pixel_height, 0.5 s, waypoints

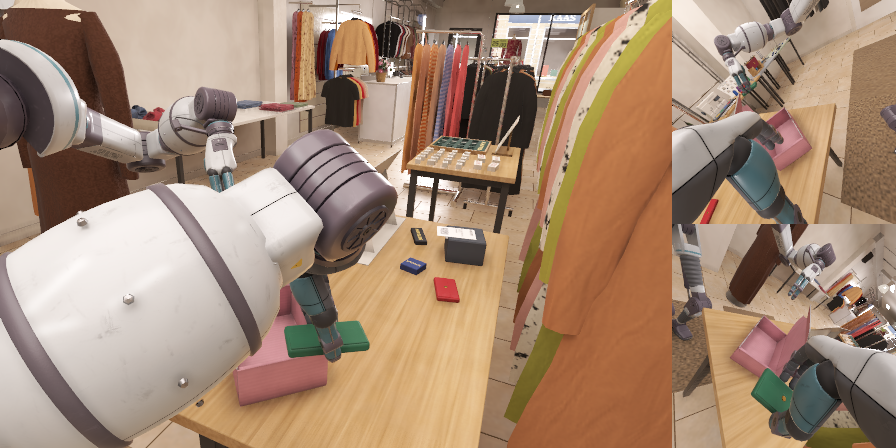R -4 334 451, 21 98 5, -26 1 96, 50, tips 21 21 153, 30 92 154, 6 91 155. L -255 356 945, 8 100 -1, -33 4 94, 119, tips 22 14 152, 30 -129 154, 6 -130 155. Base. Camera 581, 1 38 92, 100 -4 0

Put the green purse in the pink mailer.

R275304212501493501485t500511499i499495500m500493498 L223205225500500500500t500499500i500500500m500500500 B500500500
